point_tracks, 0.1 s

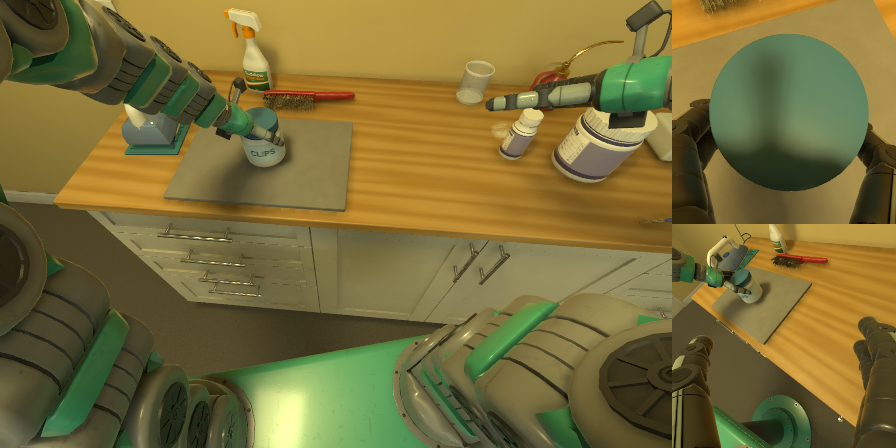R 271 -180 443, -62 -18 76, 77 -30 56, 126, tips 0 -75 146, 12 74 147, -12 74 147. L -187 -217 744, 29 2 96, 88 39 -27, 90, tips 0 56 146, 12 -51 147, -12 -51 147. Camera 580, 0 -56 -83
0: (635.9, 85.0, 0.351)
1: (498.5, 102.7, 0.402)
2: (541.8, 95.5, 0.484)
3: (0.000, -0.075, 0.146)
4: (0.012, 0.074, 0.147)
5: (-0.012, 0.074, 0.147)
10: (227.4, 116.6, 0.629)
11: (276.9, 140.9, 0.729)
12: (240.2, 127.0, 0.759)
13: (0.000, 0.056, 0.146)
14: (0.012, -0.051, 0.147)
15: (-0.012, -0.051, 0.147)

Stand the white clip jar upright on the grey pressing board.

10: (228.3, 119.0, 0.633)
11: (274.7, 141.8, 0.735)
12: (243.1, 129.8, 0.761)
13: (0.000, 0.025, 0.144)
14: (0.012, -0.027, 0.145)
15: (-0.012, -0.027, 0.145)
